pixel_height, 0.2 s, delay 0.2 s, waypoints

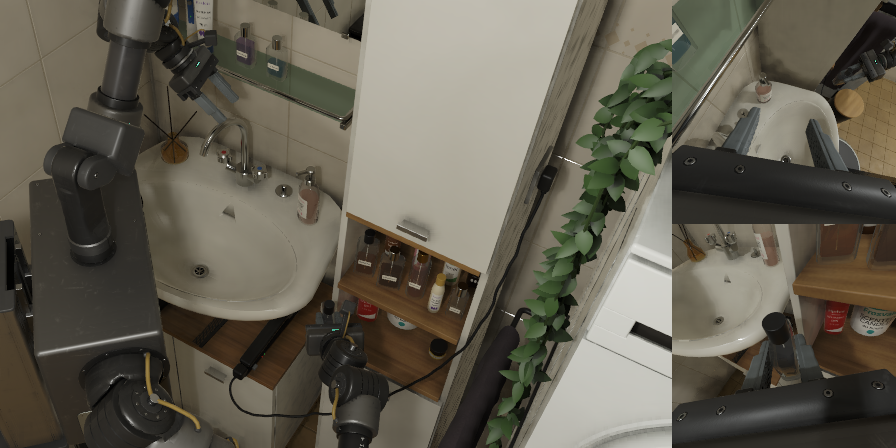R 81 1328 964, -10 49 86, 99 1 11, 28. L -153 1045 1287, 66 73 -17, -29 4 -96, 58. Camera 1518, 5 73 68, 100 -7 0

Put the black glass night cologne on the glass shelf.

R301276268500484499472 L224126438486527492500
